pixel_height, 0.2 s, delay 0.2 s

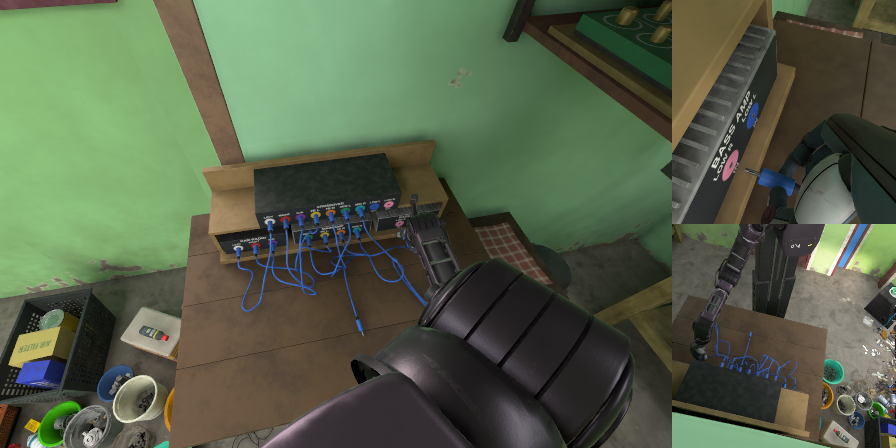R 187 706 468, -49 76 42, 86 50 11, 2, tips 15 28 91, 15 47 92, 5 37 52, -8 36 47, -18 35 42. Base. Head -41 54. Camera 744, 0 81 59, 100 0 0

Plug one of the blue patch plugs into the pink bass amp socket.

R400234030500500500498t501507497i501494497r500500500l500500500 B500500500 E500500
